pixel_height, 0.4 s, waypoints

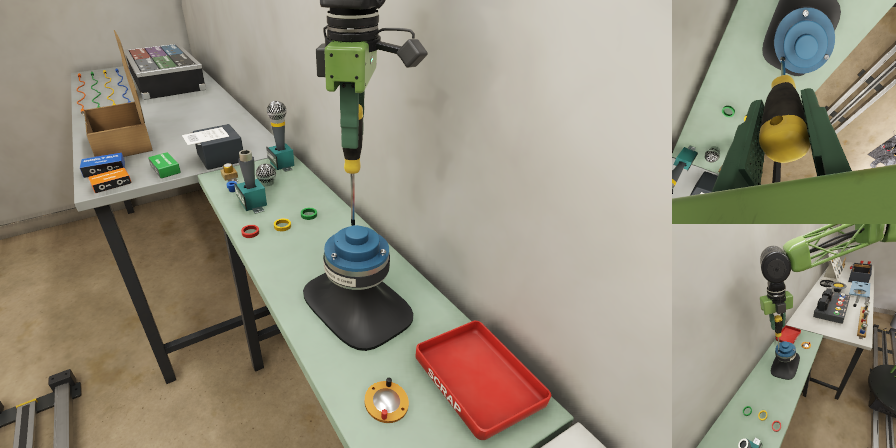R 19 245 564, 0 100 1, -21 1 -98, 32. Base. Camera 530, -1 57 82, 100 2 0

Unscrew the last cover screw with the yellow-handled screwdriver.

R351140285500573500468 B500500500
